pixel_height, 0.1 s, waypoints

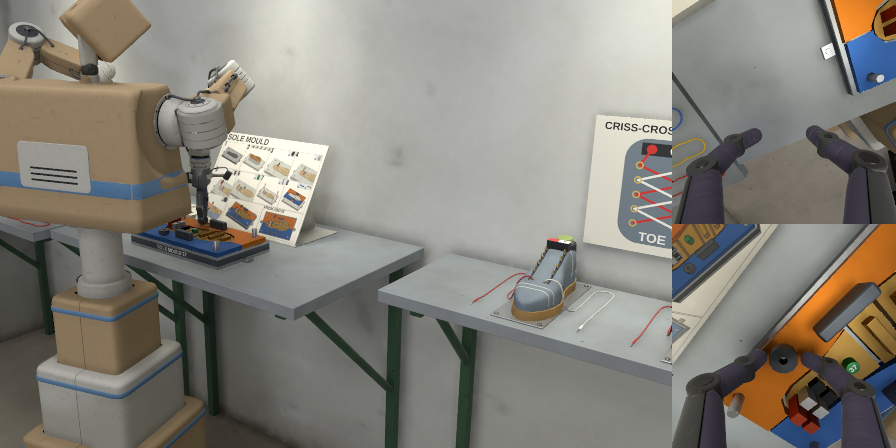R -379 532 1911, 0 100 0, 4 0 -100, 34, tips 0 -26 146, 0 25 146. L -645 432 1966, 0 100 0, 49 0 -87, 45, tips 0 31 146, 0 -31 146. Base. Camera 593, 0 28 96, 100 0 0

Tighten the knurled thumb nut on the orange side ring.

R202216061500499500499t500500500i500500500 L112178161500501500501t500500500i500499500 B500500500
